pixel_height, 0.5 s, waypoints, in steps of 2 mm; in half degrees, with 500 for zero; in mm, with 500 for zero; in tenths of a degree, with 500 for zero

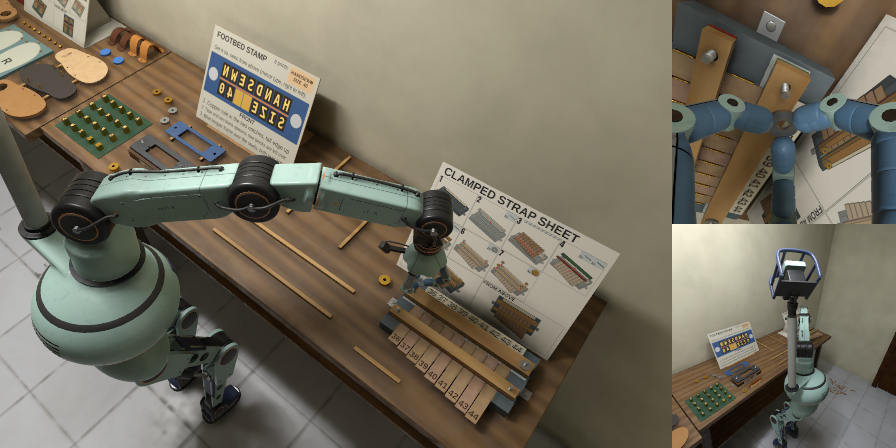R 196 1037 634, 1 100 0, 69 -1 73, 18, tips 0 -18 131, 15 7 132, -14 8 132. Base. Camera 1954, 0 79 61, 100 0 0

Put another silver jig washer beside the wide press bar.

R415285449500500500486t500502499i497498498m502498498 B500500500
